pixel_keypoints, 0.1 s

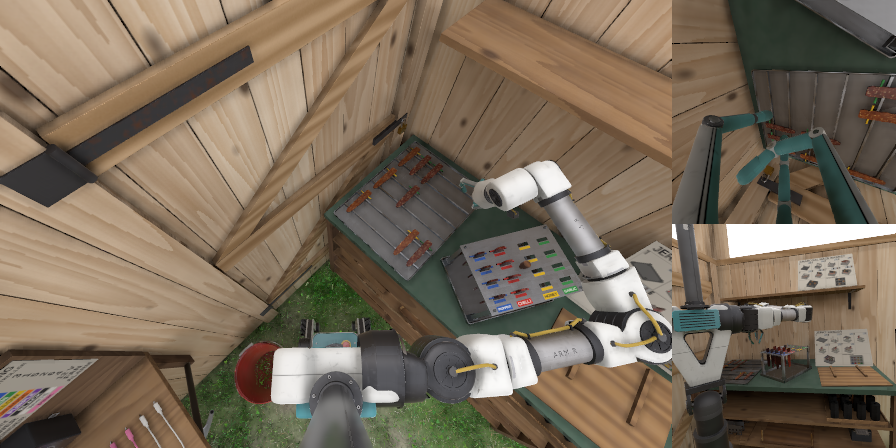R 448 -92 948, 16 -5 99, -95 27 16, 52, tips 0 -27 199, -38 -22 122, -23 14 199. Base. Camera 1034, -1 -41 -91

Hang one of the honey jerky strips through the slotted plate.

R629434555633435544609442550i500500500m500500500 B500500500
